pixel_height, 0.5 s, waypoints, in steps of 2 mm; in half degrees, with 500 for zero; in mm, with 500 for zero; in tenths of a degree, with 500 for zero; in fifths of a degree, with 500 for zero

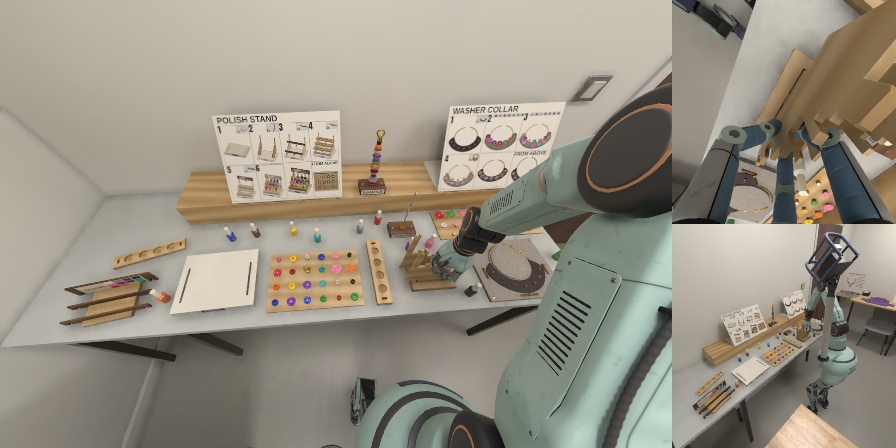R 339 663 306, 0 100 1, -6 -1 100, 0, tips 0 -11 146, 5 5 145, -4 5 146. Base. Head 9 53. Camera 1551, 0 80 60, 100 0 0

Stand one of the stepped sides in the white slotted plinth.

R452252524500560500536t500528480i468480469m531480468
